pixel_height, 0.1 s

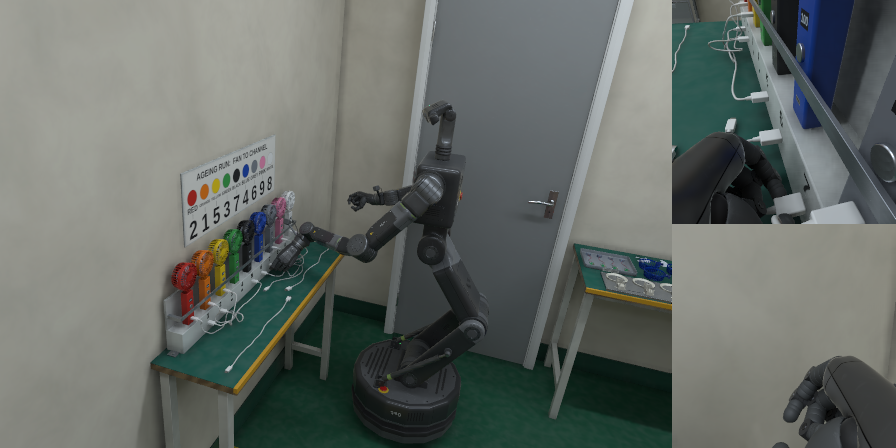R 128 863 2336, -74 66 -10, -42 -34 84, 9, tips 17 30 106, 18 64 108, 7 43 74, -10 41 66, -22 39 59. L -206 999 1888, -56 81 18, 27 -2 96, 2, tips 16 -34 106, 18 -59 108, 7 -43 68, -10 -40 60, -21 -40 54. Base. Camera 1023, 3 38 92, 100 -7 0

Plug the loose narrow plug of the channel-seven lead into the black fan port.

R348206160500500500501t500500500i500500500m500500500r500500500l501500500 L270266026503498500498t504481489i504519488m500500499r500499498l500500498 B500500500
